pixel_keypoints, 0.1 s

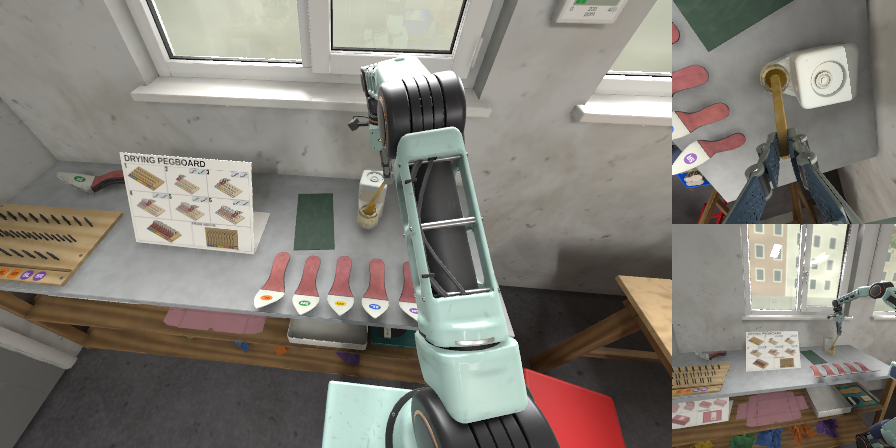R 157 -145 826, 23 67 71, 18 -75 64, 13. Base. Head 6 49. Camera 758, 0 -66 -75

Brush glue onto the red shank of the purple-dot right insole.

R546371496551428499551421492 B500500500 E499500
